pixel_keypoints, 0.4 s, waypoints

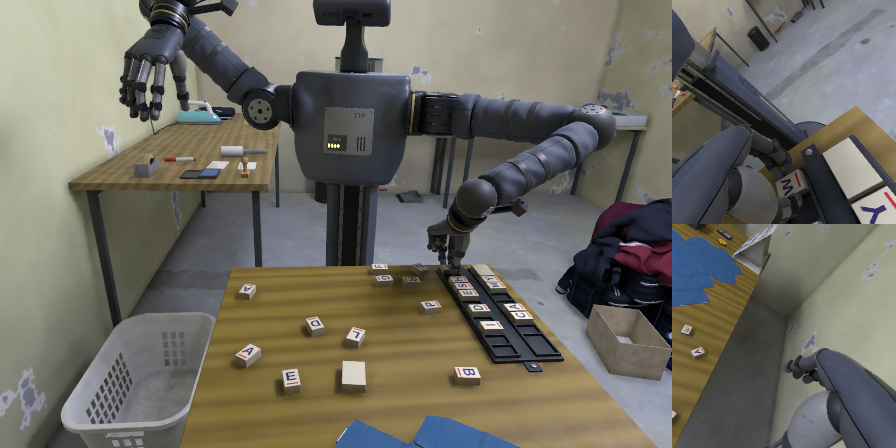R -287 -199 727, -3 93 38, -14 37 -92, 96, tips 15 -12 123, 21 106 124, 4 106 125, -13 107 122, -28 104 102. L 257 94 957, -3 93 37, 12 37 -92, 20, tips 16 -28 124, 24 -62 126, 6 -63 125, -10 -42 57, -22 -42 52. Base. Camera 465, 3 -93 -38

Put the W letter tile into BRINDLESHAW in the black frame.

R325213500 L619485499616566496609552503t500504500i500496500m500496500r500500500l500500500 B500500500
